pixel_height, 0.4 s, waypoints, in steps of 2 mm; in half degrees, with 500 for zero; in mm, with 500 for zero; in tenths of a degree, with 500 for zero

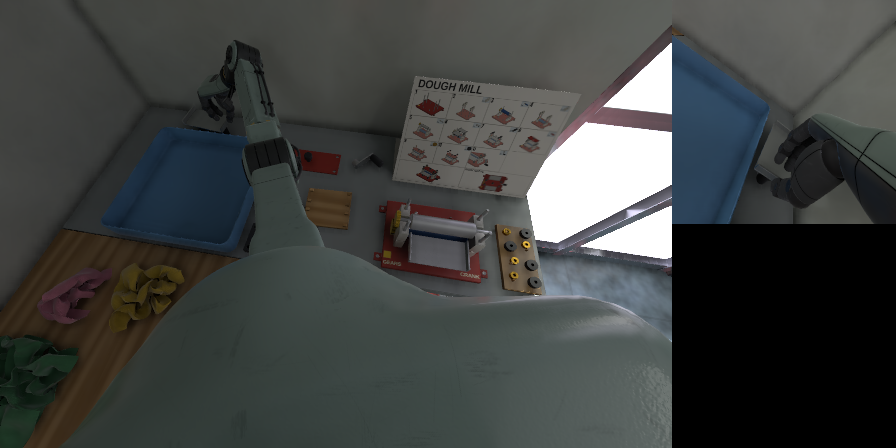R -377 606 713, -10 99 11, -93 -13 34, 21, tips 19 36 149, 31 76 150, 8 76 150, -13 48 79. Base. Camera 1501, 0 89 45, 100 0 0

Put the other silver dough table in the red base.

R224120436500500500499t500500500m500500499r500500500 B500500500
